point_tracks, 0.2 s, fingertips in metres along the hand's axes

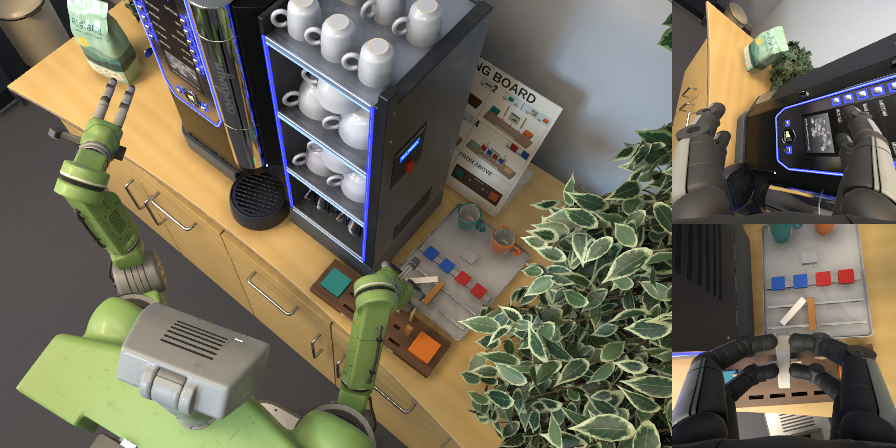R 152 140 1447, 30 0 95, 72 66 -23, 10, tips 18 -13 130, 18 13 131, -18 13 131, -18 -14 131. L -468 -223 1300, -8 -60 80, 45 -74 -51, 126, tips 18 74 147, 18 -74 147, -18 -74 147, -18 74 147. Base. Camera 1493, -2 -45 -89
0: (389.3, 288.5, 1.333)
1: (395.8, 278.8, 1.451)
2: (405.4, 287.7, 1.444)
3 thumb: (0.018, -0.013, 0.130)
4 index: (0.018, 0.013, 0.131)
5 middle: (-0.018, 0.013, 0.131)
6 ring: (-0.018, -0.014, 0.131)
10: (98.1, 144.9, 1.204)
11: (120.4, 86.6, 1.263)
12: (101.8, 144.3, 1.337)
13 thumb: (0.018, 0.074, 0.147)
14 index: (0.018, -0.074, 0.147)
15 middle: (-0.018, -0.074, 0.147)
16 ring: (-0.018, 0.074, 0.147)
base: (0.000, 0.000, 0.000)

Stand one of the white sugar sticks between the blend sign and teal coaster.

0: (378.7, 299.9, 1.323)
1: (391.7, 283.8, 1.435)
2: (398.1, 289.7, 1.431)
3 thumb: (0.018, -0.004, 0.125)
4 index: (0.018, -0.001, 0.122)
5 middle: (-0.018, -0.002, 0.122)
6 ring: (-0.018, 0.001, 0.122)
10: (98.0, 145.0, 1.205)
11: (120.3, 86.6, 1.263)
12: (101.8, 144.3, 1.337)
